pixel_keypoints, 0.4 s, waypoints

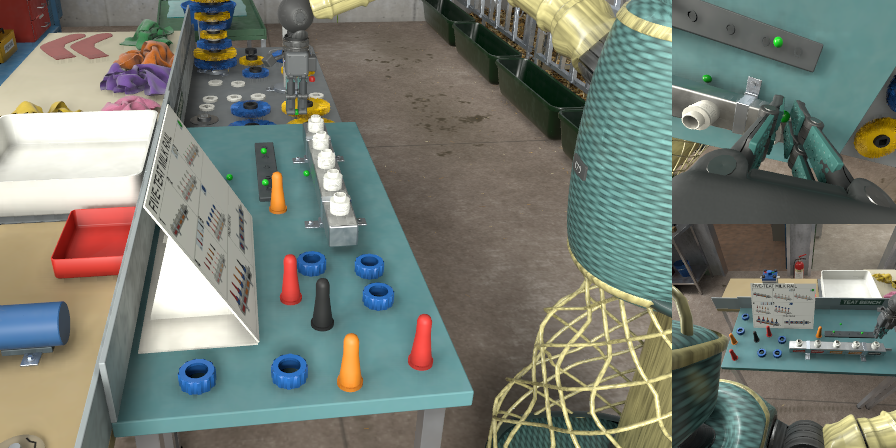R -101 -301 1709, -2 87 50, -14 -50 86, 12. Base. Camera 717, 2 -87 -50

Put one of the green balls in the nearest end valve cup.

R478255497479326499478322496
